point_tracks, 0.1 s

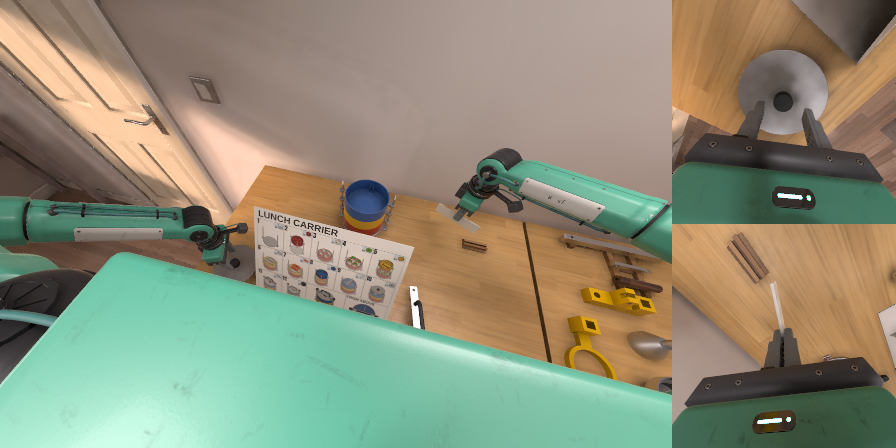R 392 -26 716, 0 54 84, -67 63 -40, 3. L -349 113 737, 0 54 84, 14 83 -54, 54. Base. Camera 739, 0 -54 -84
0: (477.9, 190.0, 0.615)
1: (459.3, 212.7, 0.721)
2: (456.1, 217.0, 0.712)
10: (212.1, 239.8, 0.637)
11: (227.7, 267.8, 0.717)
12: (230.3, 247.4, 0.757)
base: (0.000, 0.000, 0.000)

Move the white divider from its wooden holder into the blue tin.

0: (467.1, 179.4, 0.597)
1: (450.0, 204.9, 0.701)
2: (446.0, 208.1, 0.694)
10: (212.1, 239.7, 0.636)
11: (227.7, 267.8, 0.717)
12: (230.3, 247.3, 0.757)
